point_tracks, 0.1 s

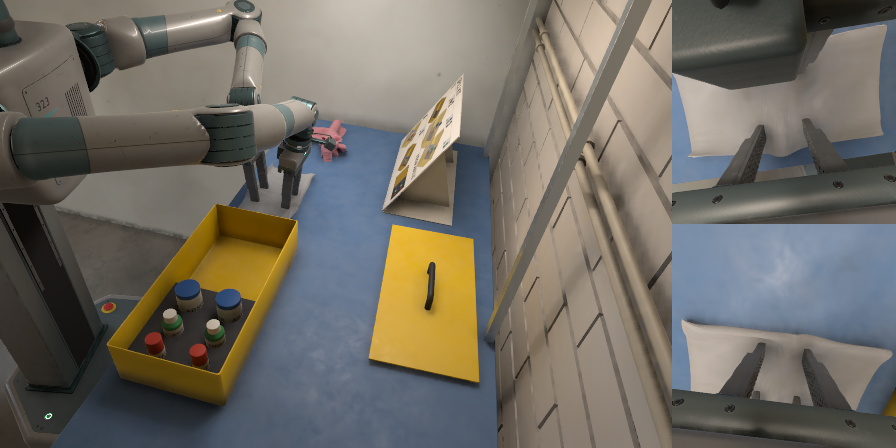R -128 -74 1265, -17 74 65, -26 60 -76, 56. L -215 -94 1280, 4 79 61, -26 60 -76, 56. Base. Camera 765, 6 -77 -63
0: (293.6, 160.5, 1.187)
1: (293.4, 189.0, 1.294)
2: (284.1, 204.2, 1.236)
10: (251.9, 151.7, 1.207)
11: (253.1, 197.1, 1.251)
12: (263.6, 182.4, 1.309)
base: (0.000, 0.000, 0.000)

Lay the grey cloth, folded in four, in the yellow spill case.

0: (294.3, 161.9, 1.189)
1: (293.5, 191.1, 1.293)
2: (285.3, 204.6, 1.241)
10: (252.6, 153.3, 1.210)
11: (254.4, 197.6, 1.258)
12: (263.5, 184.9, 1.308)
